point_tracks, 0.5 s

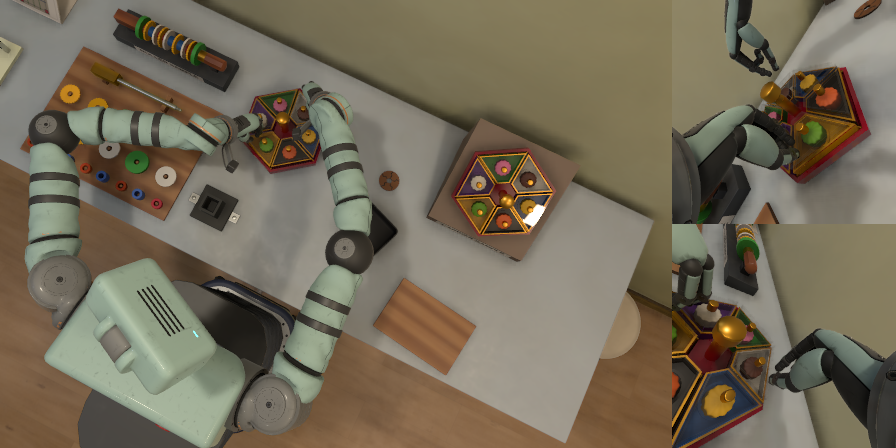R -57 -281 1242, -2 15 99, -32 -94 14, 0, tips 13 30 105, 13 49 106, 5 37 63. L -202 -215 1261, -2 16 99, -71 69 -13, 5, tips 14 -31 104, 18 -48 105, 3 -49 105. Base. Camera 1279, 2 -16 -99
0: (310.0, 84.9, 1.123)
1: (312.7, 109.6, 1.240)
2: (310.1, 102.0, 1.243)
3: (0.013, 0.030, 0.105)
4: (0.013, 0.049, 0.106)
5: (0.005, 0.037, 0.063)
10: (244.4, 116.8, 1.142)
11: (248.1, 138.1, 1.259)
12: (255.7, 131.2, 1.262)
13: (0.014, -0.031, 0.104)
14: (0.018, -0.048, 0.105)
15: (0.003, -0.049, 0.105)
base: (0.000, 0.000, 0.000)

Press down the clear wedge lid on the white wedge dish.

0: (310.5, 90.1, 1.159)
1: (313.0, 113.9, 1.276)
2: (310.5, 106.4, 1.279)
5: (0.005, 0.036, 0.063)
10: (244.7, 117.4, 1.149)
11: (248.0, 138.5, 1.265)
12: (255.9, 131.3, 1.269)
13: (0.010, -0.029, 0.105)
14: (0.018, -0.048, 0.106)
15: (0.003, -0.048, 0.105)
